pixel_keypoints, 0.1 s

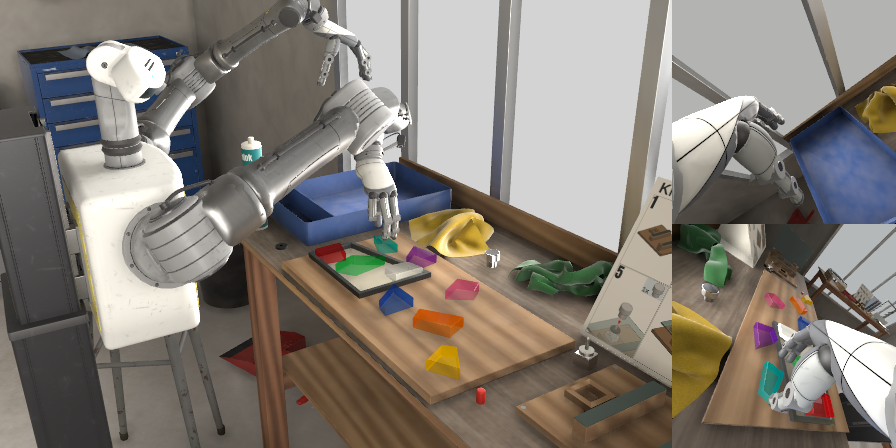R 106 6 1546, 4 94 35, 20 34 -92, 60, tips 12 12 134, 26 89 136, 7 89 136, -11 44 71. L 22 -359 1744, 4 92 39, -90 20 -39, 104, tips 9 10 133, 25 -112 135, 6 -113 135, -11 -113 131. Camera 688, -4 -92 -39

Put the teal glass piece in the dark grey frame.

R546428502542497504553516500t500498500i499503500m500503500r500500500 L506207500
